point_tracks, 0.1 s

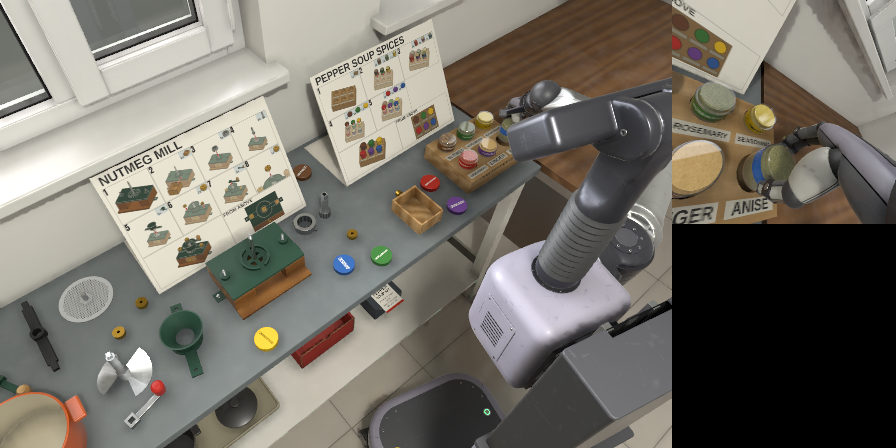R 471 -263 1360, 0 61 79, 1 -79 61, 40, tips 14 13 104, 20 66 105, 5 66 105, -8 36 47. Base. Camera 1019, 0 -61 -79
0: (522.8, 88.5, 1.265)
1: (512.0, 132.8, 1.342)
2: (507.6, 117.8, 1.379)
3: (0.014, 0.013, 0.104)
4: (0.020, 0.066, 0.105)
5: (0.005, 0.066, 0.105)
6: (-0.008, 0.036, 0.047)
base: (0.000, 0.000, 0.000)

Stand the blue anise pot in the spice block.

0: (522.5, 89.3, 1.267)
1: (511.1, 131.5, 1.348)
2: (507.8, 120.3, 1.376)
3: (0.017, 0.050, 0.091)
4: (0.019, 0.045, 0.100)
5: (0.005, 0.046, 0.099)
6: (-0.008, 0.035, 0.047)
